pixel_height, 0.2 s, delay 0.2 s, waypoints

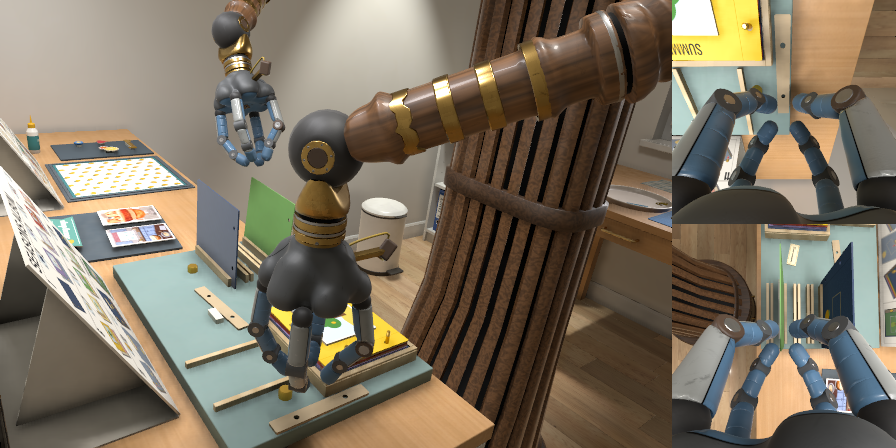R -141 303 1063, 28 82 -50, -93 35 5, 25, tips 0 -22 179, 22 0 179, 0 23 179, -22 0 179. L 3 422 539, 0 100 0, 99 0 -17, 33, tips 0 28 178, 25 0 177, 0 -24 177, -24 0 177. Base. Camera 531, 4 38 92, 100 -10 0

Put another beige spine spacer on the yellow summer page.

R254155227500500500501t500500500i501500500m500500500r500500500 L298394068500500500499t500499501i503500501m500497502r496500501 B500501500
